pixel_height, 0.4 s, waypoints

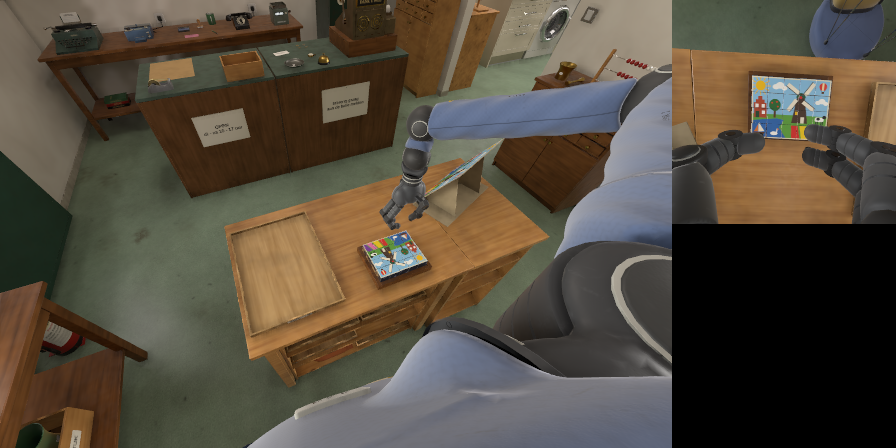R 234 746 626, 2 100 -9, -93 -1 -37, 44, tips 0 -34 159, 15 32 160, -15 33 161. Base. Head -28 50. Camera 959, 0 77 64, 100 0 0

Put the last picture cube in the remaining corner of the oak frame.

R395212241496500497501t500500500i500500500m500500500 B500500500 E500500
